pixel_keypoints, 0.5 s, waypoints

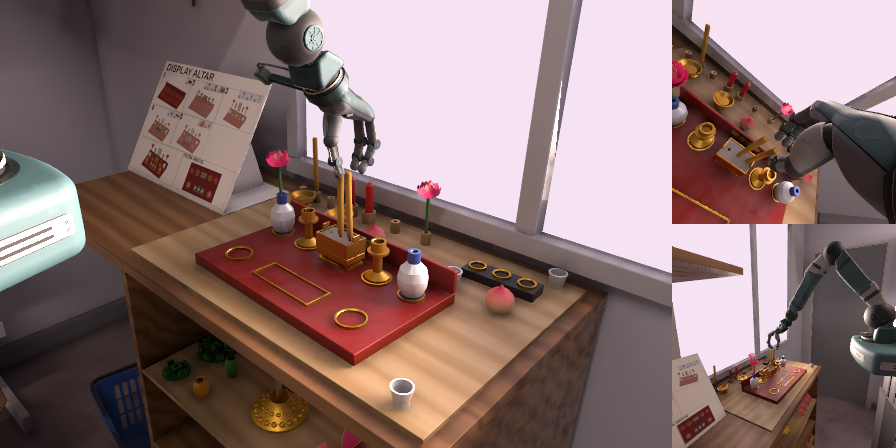R 20 -91 906, 0 91 42, 74 -28 61, 26, tips 15 27 124, 24 67 126, 7 67 126. Base. Camera 509, 1 -91 -42

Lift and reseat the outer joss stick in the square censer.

R516323518t500500500i500500500m500500500 B500500500
